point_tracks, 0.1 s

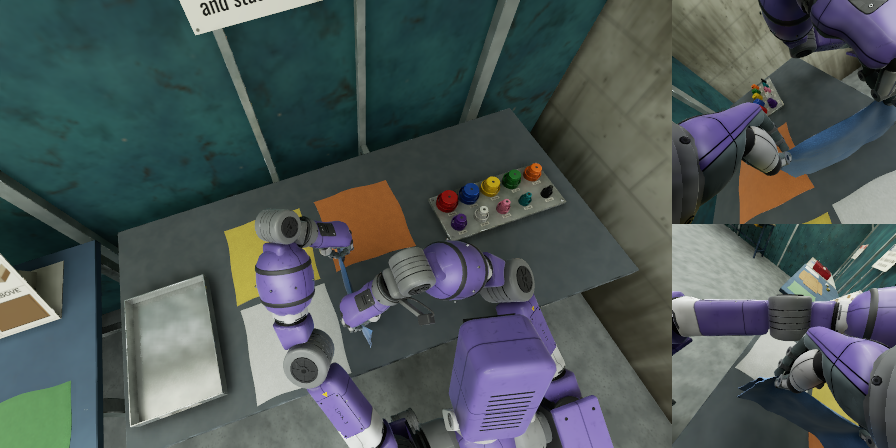R 57 220 800, 8 46 88, -95 30 -7, 0, tips 15 41 125, 23 54 125, 8 53 126, -10 43 55. L 6 75 873, 8 46 88, -95 30 -7, 0, tips 15 -43 122, 17 -57 123, 6 -45 62, -10 -44 55. Base. Camera 989, -8 -46 -88
0: (359.5, 307.6, 0.694)
1: (364.7, 319.8, 0.800)
2: (356.3, 322.7, 0.799)
3: (0.015, 0.041, 0.125)
4: (0.023, 0.054, 0.125)
5: (0.008, 0.053, 0.126)
6: (-0.010, 0.043, 0.055)
10: (333.2, 231.9, 0.767)
11: (333.4, 254.8, 0.872)
12: (341.2, 252.3, 0.874)
13: (0.015, -0.043, 0.122)
14: (0.017, -0.057, 0.123)
15: (0.006, -0.045, 0.062)
16: (-0.010, -0.044, 0.055)
base: (0.000, 0.000, 0.000)

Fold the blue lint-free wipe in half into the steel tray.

0: (349.8, 311.4, 0.692)
1: (356.1, 323.0, 0.798)
2: (347.6, 325.9, 0.797)
3: (0.018, 0.066, 0.114)
4: (0.021, 0.044, 0.121)
5: (0.005, 0.040, 0.119)
6: (-0.010, 0.042, 0.056)
10: (324.3, 234.6, 0.765)
11: (325.4, 257.3, 0.871)
12: (333.2, 254.7, 0.872)
13: (0.018, -0.063, 0.112)
14: (0.020, -0.038, 0.114)
